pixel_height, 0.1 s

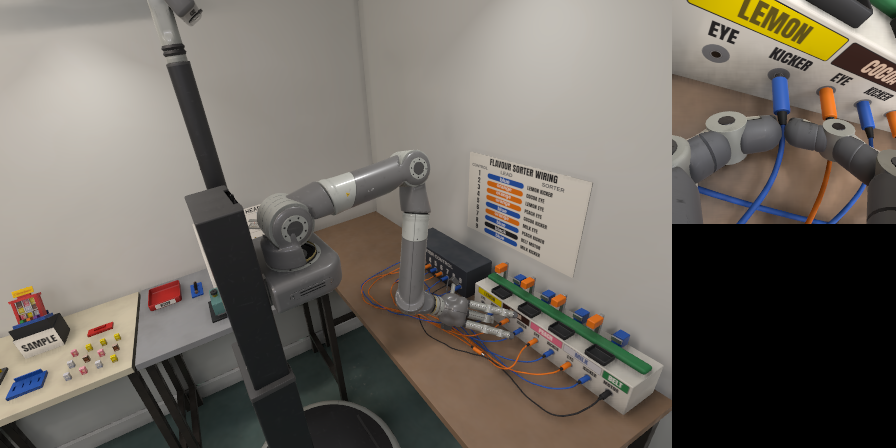R 374 845 868, 88 47 8, 32 -47 -82, 1, tips 0 -14 158, 30 122 160, 0 10 161, -30 121 160. Base. Camera 882, -6 45 89, 99 14 0

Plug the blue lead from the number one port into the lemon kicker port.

R485317036500500500499t500500499i500502497m500494499r500504496 B500500500
